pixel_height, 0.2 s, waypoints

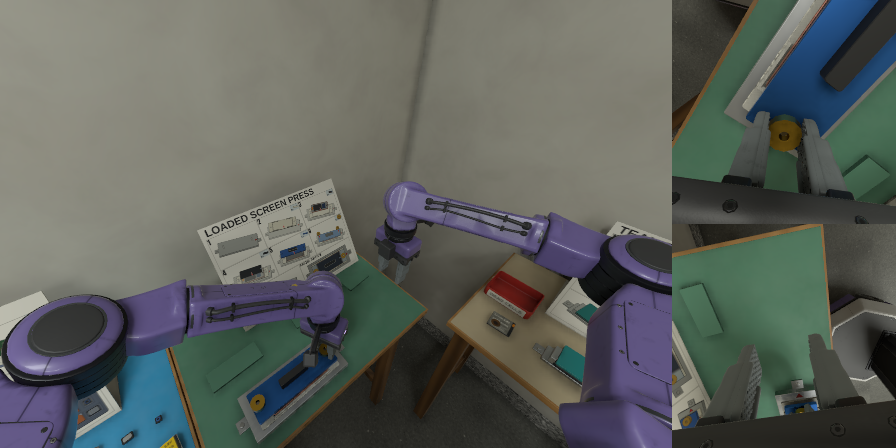R 140 495 439, 0 100 0, 64 0 -77, 44. L -26 621 307, 0 100 0, -91 0 42, 27. Base. Camera 670, 0 62 79, 100 0 0

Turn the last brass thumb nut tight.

R391270175 L324347049500573500490 B500500500
